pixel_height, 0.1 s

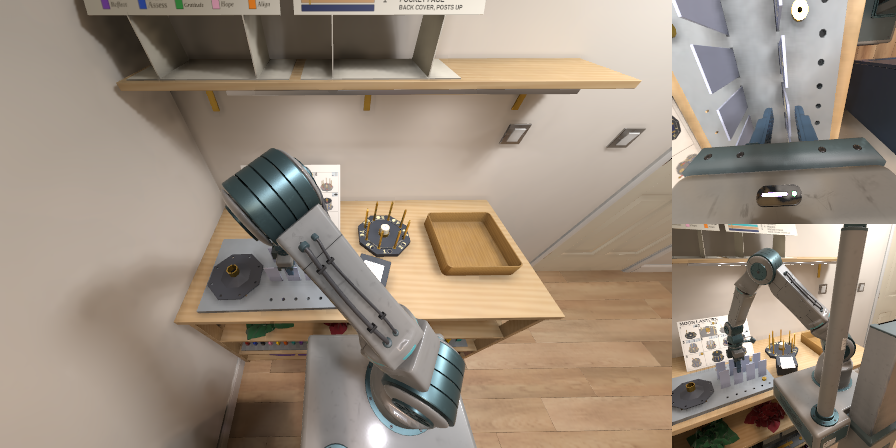R -158 696 407, 0 100 0, 3 0 -100, 30. Base. Head -1 49. Camera 811, 0 75 66, 100 0 0

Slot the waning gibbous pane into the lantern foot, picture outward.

R291269099500500500500 B500500500 E500500
